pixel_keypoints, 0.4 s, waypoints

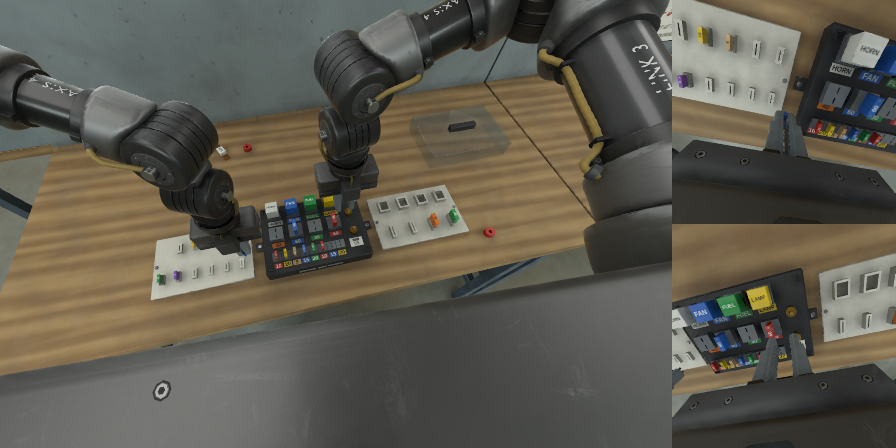R 18 -43 578, 0 48 88, 97 -20 11, 18. L -197 53 566, 0 48 88, 97 -20 11, 4. Base. Camera 606, 0 -48 -88

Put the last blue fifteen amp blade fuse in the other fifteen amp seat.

R575414535553470528572464529 L462476507473519505464521506 B500500500
